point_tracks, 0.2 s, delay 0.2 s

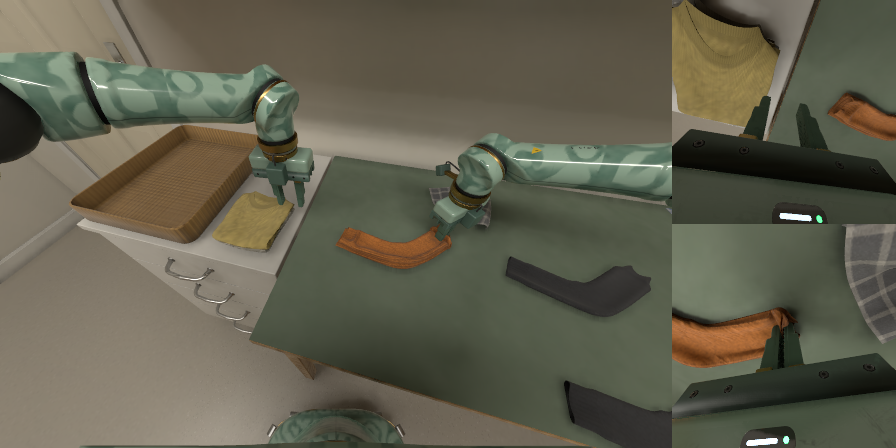R 260 25 549, -1 64 77, 87 -38 32, 4. L -101 -55 506, 1 65 76, 99 11 -11, 35. Base. Head 0 50. Camera 1253, 0 -64 -77
0: (463.4, 197.8, 0.456)
1: (437.9, 235.2, 0.545)
2: (444.7, 231.4, 0.552)
10: (279.7, 151.0, 0.415)
11: (302.0, 199.9, 0.503)
12: (278.3, 197.4, 0.509)
base: (0.000, 0.000, 0.000)
head: (0.000, 0.874)

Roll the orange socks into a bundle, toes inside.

0: (458.8, 197.6, 0.444)
1: (438.0, 234.3, 0.536)
2: (444.5, 230.3, 0.541)
10: (279.8, 151.0, 0.415)
11: (302.0, 199.9, 0.503)
12: (278.3, 197.3, 0.509)
